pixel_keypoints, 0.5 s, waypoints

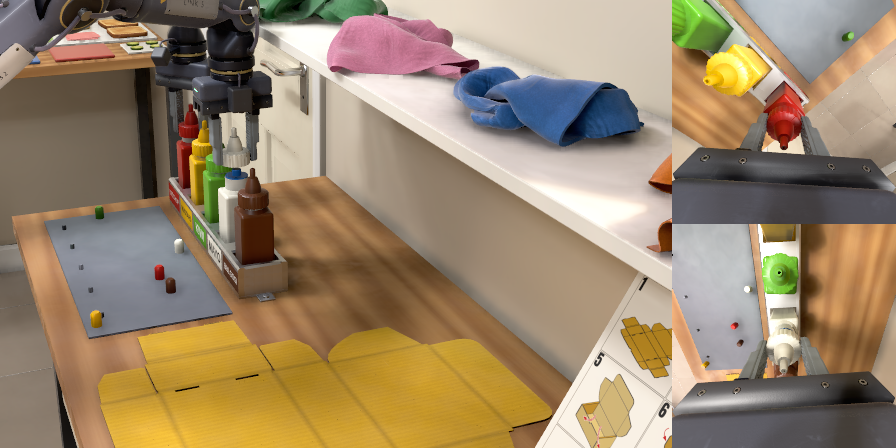R -155 -107 1587, 0 93 37, 91 -15 38, 44. L -254 -171 1823, 0 93 38, -88 -18 43, 43. Base. Camera 678, 0 -93 -37

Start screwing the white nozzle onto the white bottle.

R397286502385405500414396504 L352256501338351502374360499 B500500500
